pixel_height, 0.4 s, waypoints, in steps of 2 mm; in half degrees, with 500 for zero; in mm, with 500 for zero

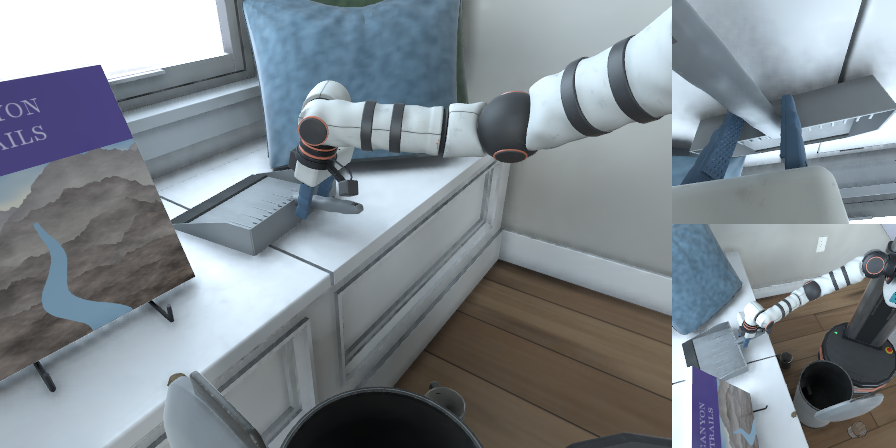R -78 382 717, -26 95 17, -53 0 -85, 55. Camera 925, -3 50 87, 100 5 0

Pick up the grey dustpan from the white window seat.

R302211268500500500490
